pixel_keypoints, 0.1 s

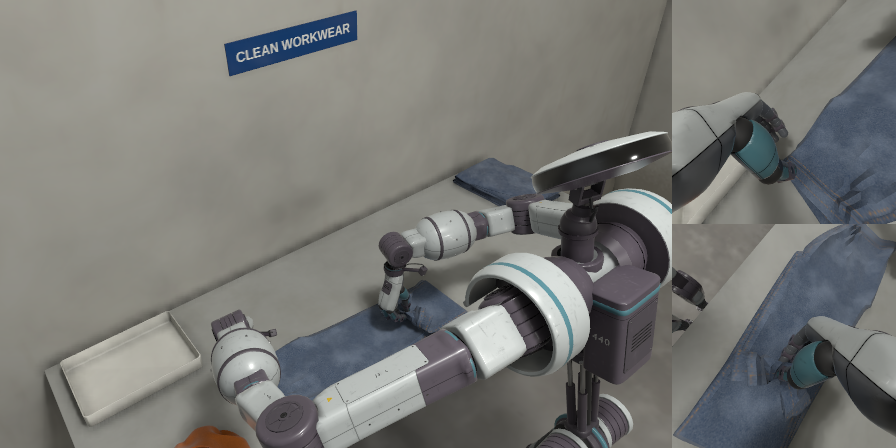R 225 276 1826, 48 46 74, -63 77 -7, 0, tips 24 57 152, 30 80 154, 6 76 154. L -252 373 1619, 4 81 59, 21 57 -80, 50, tips 21 -22 153, 30 -93 155, 6 -93 154. Base. Camera 2176, -4 -81 -58

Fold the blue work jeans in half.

R550613502567630502565634502t503532483i499479493m501488495 L406648500413703502411680498t500500500i500499500m500500500 B500500500
